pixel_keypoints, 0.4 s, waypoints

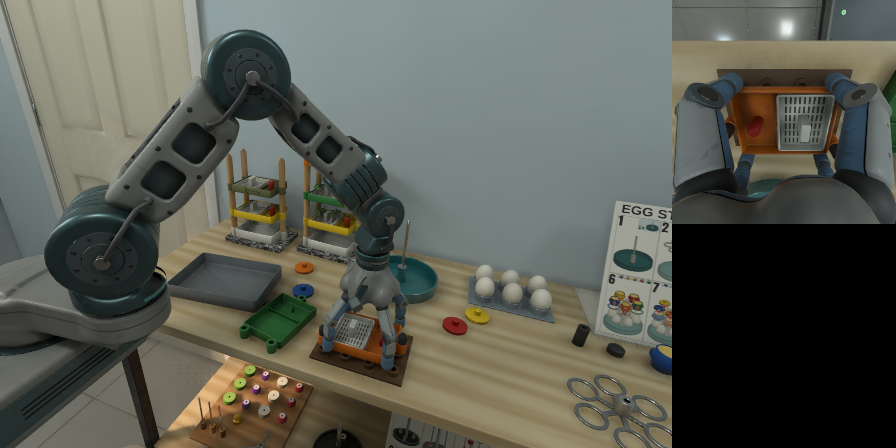R 58 213 706, -4 90 42, -42 -40 81, 142, tips 0 -80 158, 80 0 159, 0 80 159, -81 0 159. Base. Camera 529, 4 -91 -42

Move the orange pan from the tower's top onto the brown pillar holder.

R533583500551704494509621504t500495500i505500500m500505500r495500500 B500500500
